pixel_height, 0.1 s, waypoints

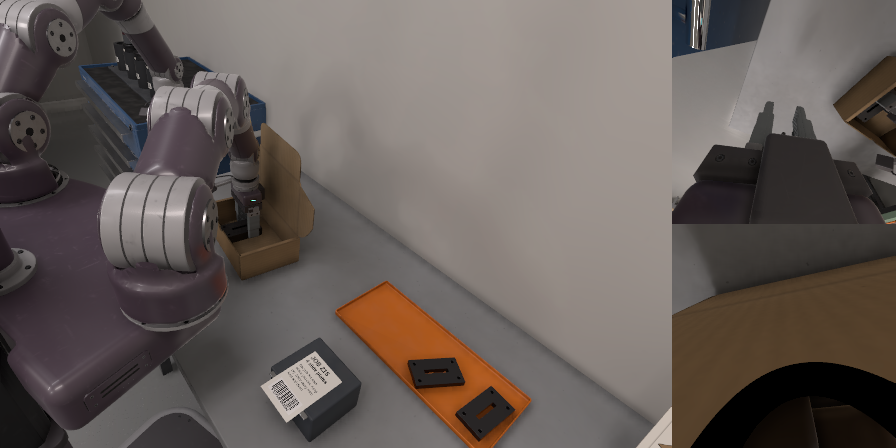R -181 655 862, 0 100 -1, 54 0 -84, 72. L -396 522 1001, -1 100 -3, 84 -1 -54, 30. Base. Camera 683, 6 59 81, 100 -9 0

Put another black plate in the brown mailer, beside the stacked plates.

R246223032501500500500 L177150162500500501500 B500499501
